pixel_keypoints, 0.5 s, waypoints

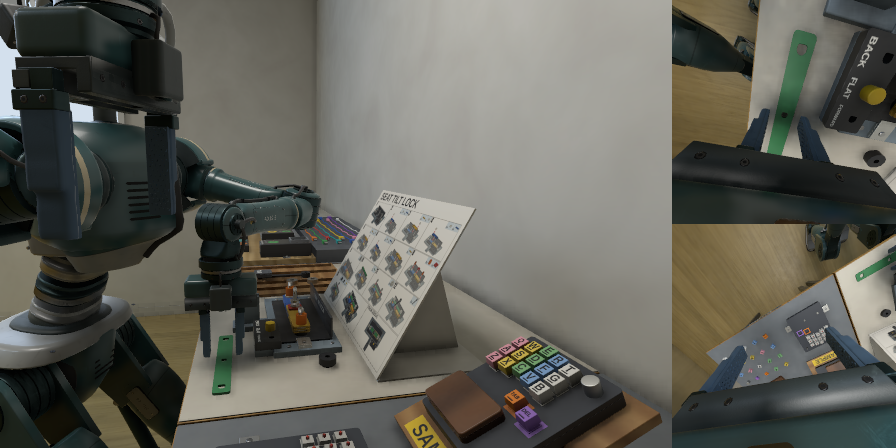R -157 -11 306, -1 99 15, 9 -14 99, 110. L -187 205 695, -1 99 13, 98 -2 21, 40. Base. Camera 332, 1 -99 -15

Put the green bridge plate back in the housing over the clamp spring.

L386590504
